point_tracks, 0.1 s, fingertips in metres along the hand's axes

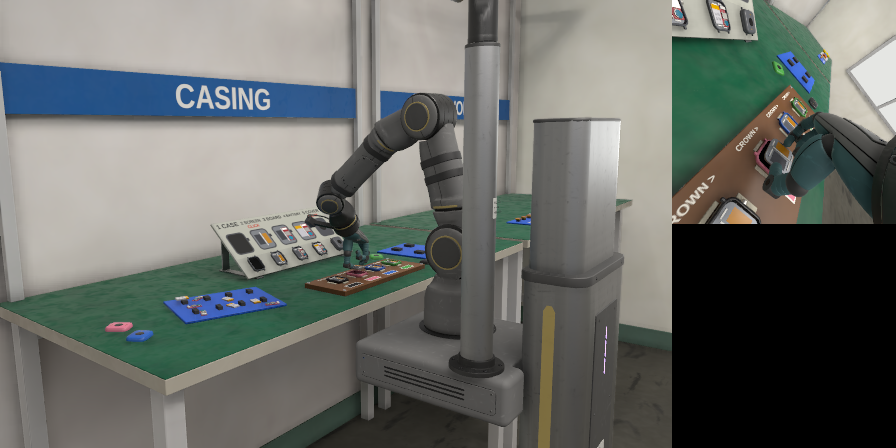R 52 110 1443, 2 99 15, 65 -13 75, 17, tips 14 18 91, 14 58 92, 5 37 58. Base. Camera 364, -2 -99 -15
0: (355.1, 219.4, 1.425)
1: (351.2, 268.5, 1.429)
2: (360.3, 265.7, 1.457)
3 thumb: (0.014, 0.018, 0.091)
4 index: (0.014, 0.058, 0.092)
5 middle: (0.005, 0.037, 0.058)
base: (0.000, 0.000, 0.000)

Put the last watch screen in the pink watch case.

0: (355.6, 221.3, 1.426)
1: (351.7, 270.1, 1.432)
2: (360.7, 267.7, 1.456)
3 thumb: (0.014, 0.019, 0.090)
4 index: (0.014, 0.055, 0.091)
